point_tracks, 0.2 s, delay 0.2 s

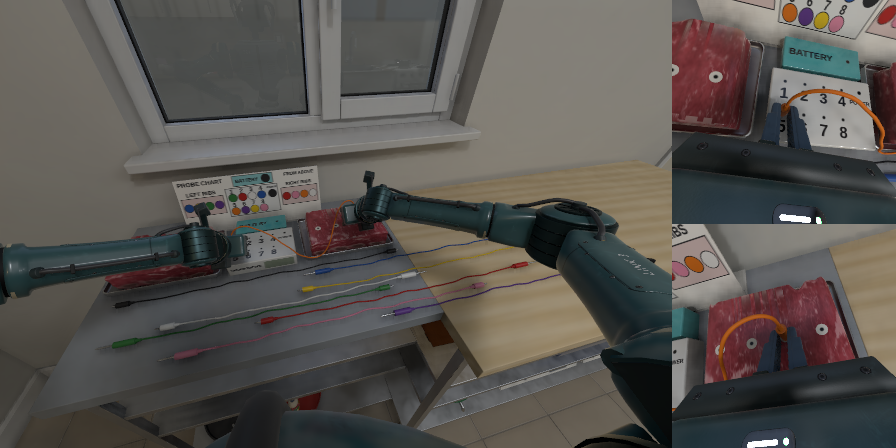R 54 -17 723, -17 12 98, 97 -15 18, 11. L -267 65 639, -11 12 99, 99 -10 12, 11. Base. Head -14 39. Camera 515, 0 -78 -63
0: (365.3, 210.3, 0.605)
1: (348.5, 218.1, 0.720)
2: (358.6, 216.5, 0.725)
10: (215.2, 247.0, 0.521)
11: (238.4, 247.5, 0.641)
12: (226.1, 248.9, 0.638)
base: (0.000, 0.000, 0.000)
head: (-0.249, 0.679)

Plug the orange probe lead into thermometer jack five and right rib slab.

0: (365.2, 209.2, 0.604)
1: (350.3, 217.6, 0.719)
2: (356.9, 216.6, 0.723)
10: (214.9, 245.6, 0.520)
11: (236.1, 247.2, 0.640)
12: (228.1, 248.1, 0.637)
